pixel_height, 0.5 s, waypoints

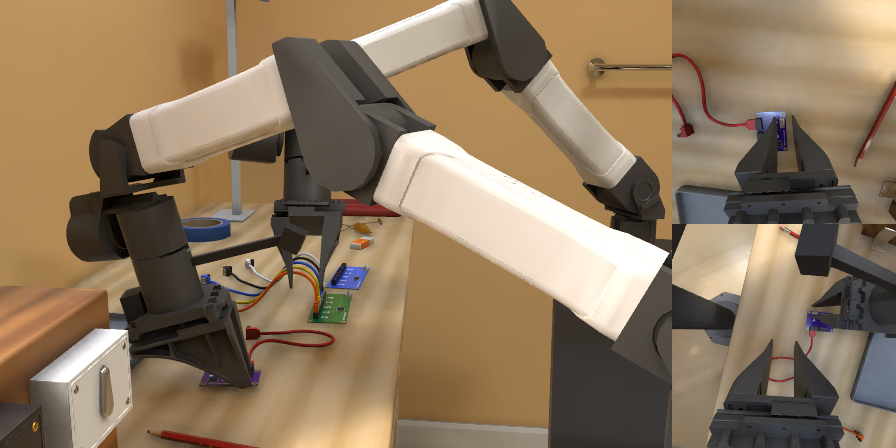R -33 225 768, 0 90 -43, -100 -2 -3, 29. L -94 306 699, 25 97 3, 4 2 -100, 21. Camera 322, 0 21 98, 100 0 0

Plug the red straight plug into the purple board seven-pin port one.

L262330073500499510500
